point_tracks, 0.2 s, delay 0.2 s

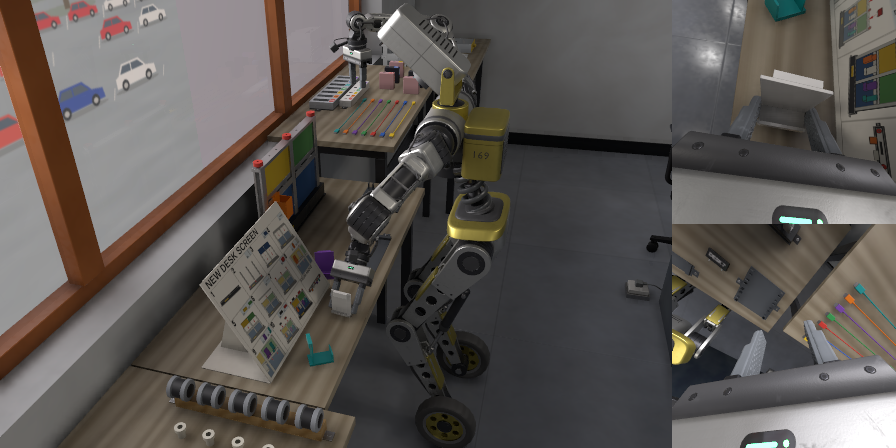R 77 -497 2139, 4 87 50, -53 -40 75, 51. L 20 228 1680, -28 94 -19, -90 -19 39, 57. Base. Camera 1055, -4 -87 -50
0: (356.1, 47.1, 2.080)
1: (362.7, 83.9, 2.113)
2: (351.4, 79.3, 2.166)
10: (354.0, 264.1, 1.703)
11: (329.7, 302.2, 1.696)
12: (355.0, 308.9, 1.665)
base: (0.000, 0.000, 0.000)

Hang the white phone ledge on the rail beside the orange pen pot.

10: (353.7, 254.1, 1.687)
11: (329.9, 292.8, 1.678)
12: (353.8, 298.9, 1.650)
